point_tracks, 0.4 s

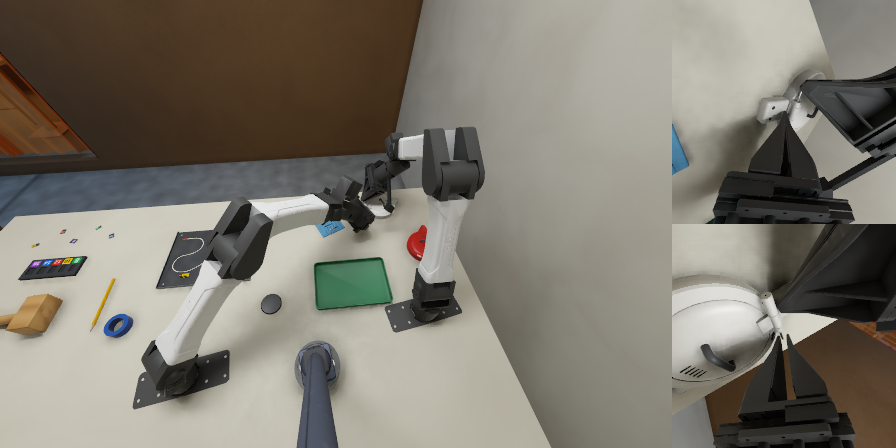R 101 -90 851, -58 33 74, -80 -9 -59, 8. L 95 -51 828, 64 13 76, 58 -73 -37, 0. Camera 639, 0 -62 -78
0: (388.1, 182.9, 0.762)
1: (366.0, 198.6, 0.859)
2: (360.2, 197.4, 0.843)
10: (340.9, 201.8, 0.737)
11: (363.9, 206.2, 0.825)
12: (360.4, 210.5, 0.832)

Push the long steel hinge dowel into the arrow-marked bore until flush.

0: (388.9, 176.6, 0.760)
1: (367.9, 197.0, 0.852)
2: (361.8, 193.4, 0.841)
10: (340.8, 201.7, 0.737)
11: (363.9, 206.2, 0.824)
12: (360.4, 210.5, 0.832)
